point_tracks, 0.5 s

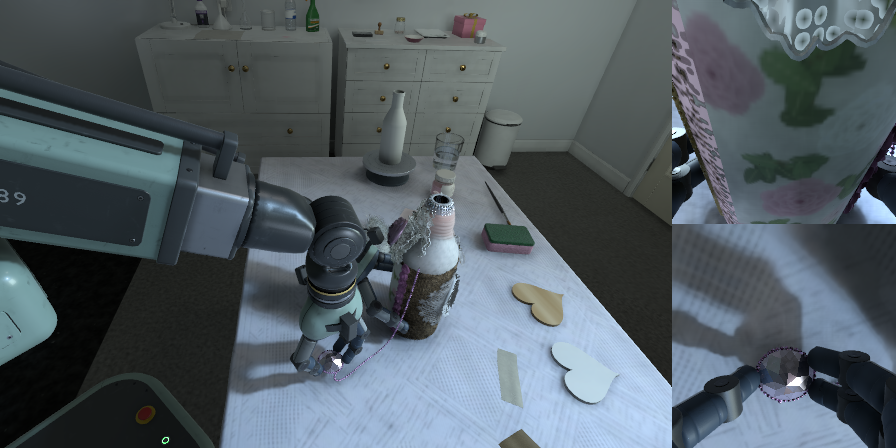R -9 201 550, -2 79 61, 80 -35 48, 30, tips 0 -24 145, 12 23 146, -12 23 146. L 128 133 632, 80 60 -8, -46 52 -72, 88, tips 0 54 146, 12 -51 146, -12 -51 147. Camera 1274, 4 -80 -60
0: (330.1, 304.9, 0.476)
1: (315.1, 366.3, 0.538)
2: (342.4, 348.6, 0.562)
3: (0.000, -0.024, 0.145)
4: (0.012, 0.023, 0.146)
5: (-0.012, 0.023, 0.146)
10: (353.4, 258.2, 0.641)
11: (398.8, 323.0, 0.593)
12: (418.8, 280.8, 0.670)
13: (0.000, 0.054, 0.146)
14: (0.012, -0.051, 0.146)
15: (-0.012, -0.051, 0.147)

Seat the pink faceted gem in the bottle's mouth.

0: (334.1, 300.7, 0.473)
1: (322.6, 360.1, 0.539)
2: (342.1, 347.8, 0.555)
3: (0.000, -0.022, 0.145)
4: (0.012, 0.021, 0.146)
5: (-0.012, 0.021, 0.145)
10: (353.3, 258.2, 0.641)
11: (400.4, 319.6, 0.598)
12: (417.5, 283.4, 0.665)
13: (0.000, 0.045, 0.147)
14: (0.012, -0.041, 0.146)
15: (-0.012, -0.040, 0.147)
